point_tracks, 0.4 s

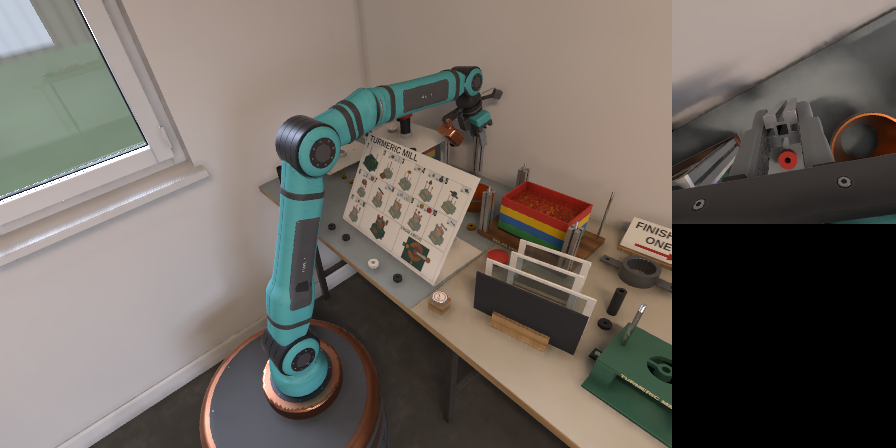R 474 -274 1211, 46 63 63, 35 53 -77, 24. Base. Camera 754, -15 -78 -60
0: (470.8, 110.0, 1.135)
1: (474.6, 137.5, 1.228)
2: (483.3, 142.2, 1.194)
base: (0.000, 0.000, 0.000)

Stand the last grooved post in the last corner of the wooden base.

0: (488.4, 81.4, 1.038)
1: (494.9, 114.5, 1.122)
2: (501.1, 119.0, 1.092)
